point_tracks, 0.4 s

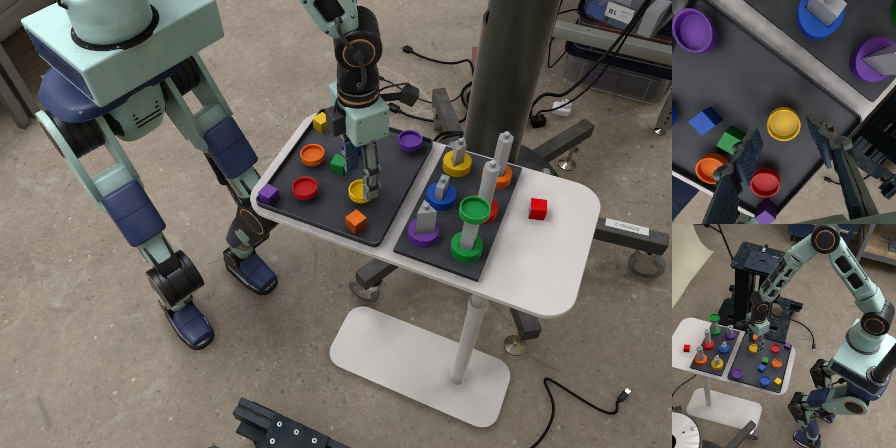R 44 -86 1016, 5 61 79, 42 71 -57, 62. Base. Camera 1519, -6 -61 -79
0: (358.3, 124.1, 0.921)
1: (349.7, 159.7, 1.039)
2: (370.3, 190.1, 0.993)
base: (0.000, 0.000, 0.000)

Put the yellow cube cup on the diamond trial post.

0: (358.8, 134.4, 0.939)
1: (350.3, 168.3, 1.058)
2: (370.6, 198.5, 1.011)
